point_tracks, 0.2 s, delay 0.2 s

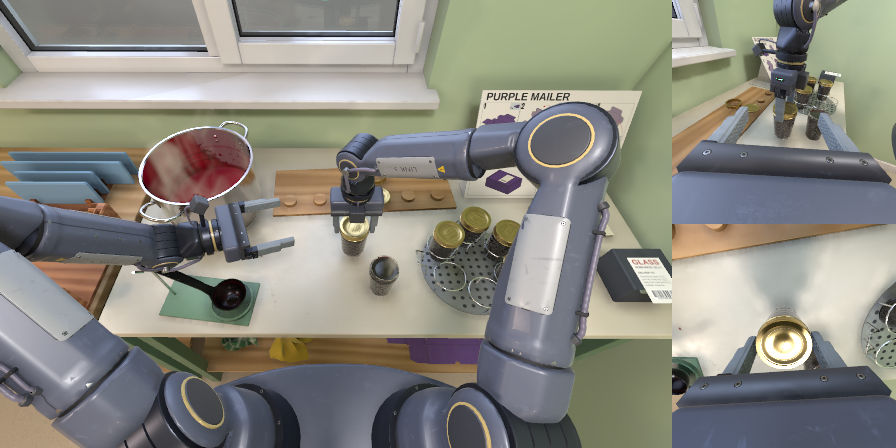R 44 8 773, 0 58 82, 100 -1 0, 73. L -114 -4 667, 92 -21 33, 36 76 -54, 96. Base. Head 0 54. Camera 756, 0 -58 -82
0: (356.1, 193.4, 0.675)
1: (334.0, 226.3, 0.772)
2: (373.0, 226.0, 0.773)
10: (219.5, 233.4, 0.628)
11: (288.0, 243.2, 0.636)
12: (272.6, 200.5, 0.699)
base: (0.000, 0.000, 0.000)
head: (-0.001, 0.951)

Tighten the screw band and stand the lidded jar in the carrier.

0: (346.3, 179.4, 0.626)
1: (331.1, 226.8, 0.707)
2: (358.1, 206.4, 0.740)
10: (219.6, 233.5, 0.628)
11: (288.0, 243.3, 0.637)
12: (272.7, 200.6, 0.699)
head: (0.002, 0.950)
